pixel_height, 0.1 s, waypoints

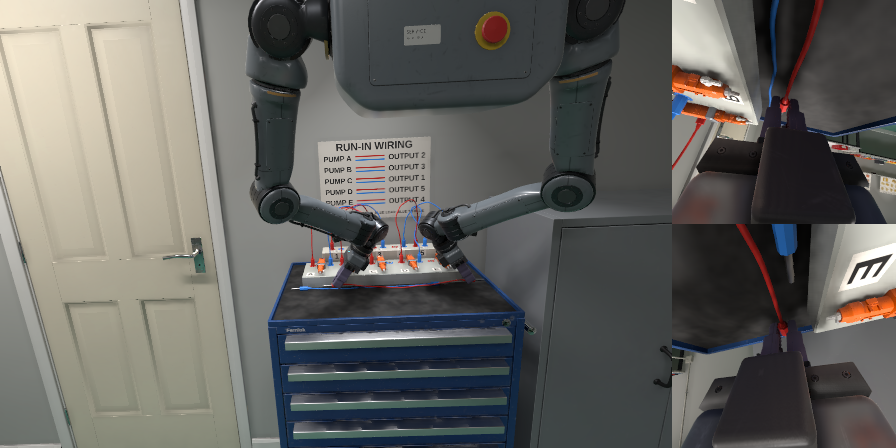R 396 427 994, 56 83 4, 3 -7 100, 13. L -14 426 997, -56 83 7, -1 8 -100, 13. Base. Camera 463, -1 23 97, 100 5 0

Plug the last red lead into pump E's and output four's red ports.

R467270053517510508487 L336274058521496493487 B500499500
